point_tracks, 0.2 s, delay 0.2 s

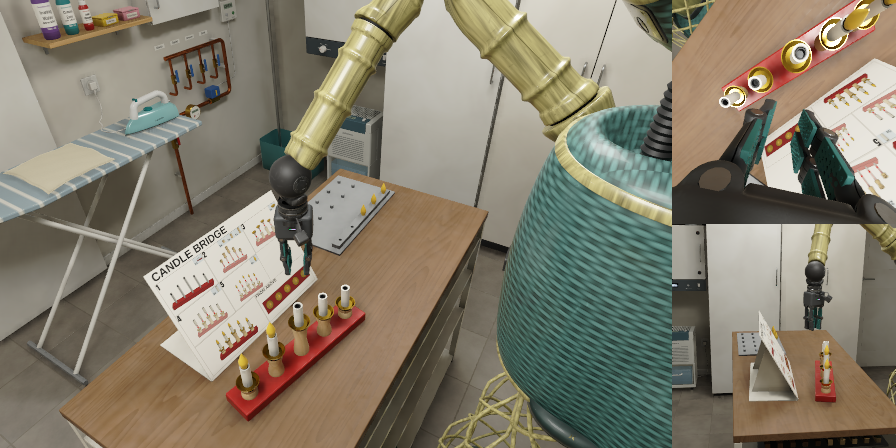R -90 89 1061, 1 80 60, -100 1 1, 30. Base. Camera 947, -1 -80 -60
0: (293.1, 219.7, 0.989)
1: (307.2, 261.3, 1.061)
2: (285.7, 261.4, 1.061)
base: (0.000, 0.000, 0.000)

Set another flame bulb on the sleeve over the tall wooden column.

0: (307.2, 205.2, 1.056)
1: (319.4, 243.0, 1.134)
2: (299.8, 247.1, 1.122)
